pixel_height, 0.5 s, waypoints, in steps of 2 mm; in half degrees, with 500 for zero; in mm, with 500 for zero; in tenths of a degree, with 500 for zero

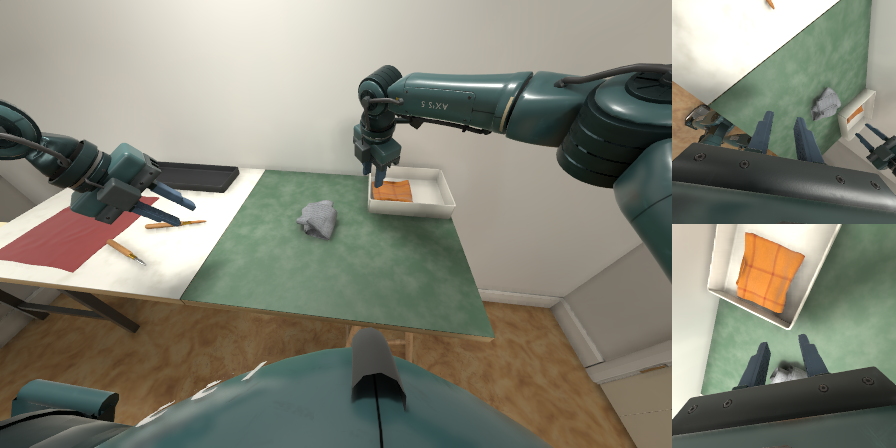R 92 305 486, 7 96 25, 49 19 -85, 41. L -289 274 314, 40 86 32, 68 -51 53, 30. Base. Camera 1176, 0 70 72, 100 0 0

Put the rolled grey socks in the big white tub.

R338184431505435479567 L179211451499500500500 B500500500
